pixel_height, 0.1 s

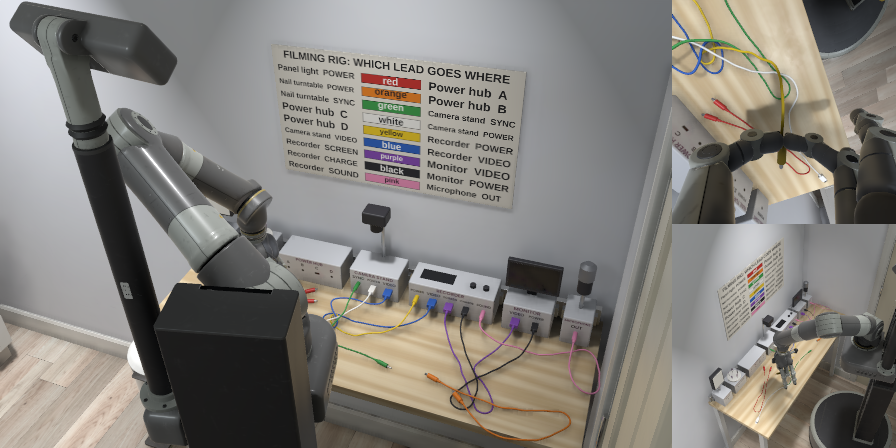R -261 1179 1347, -4 100 2, -79 -1 -61, 0, tips 0 -13 157, 30 95 176, 0 9 160, -30 95 176. Base. Camera 1312, -3 59 81, 100 6 0

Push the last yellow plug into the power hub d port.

R277283139497531498500t500507496i500500500m500488493r500500500 B500500500
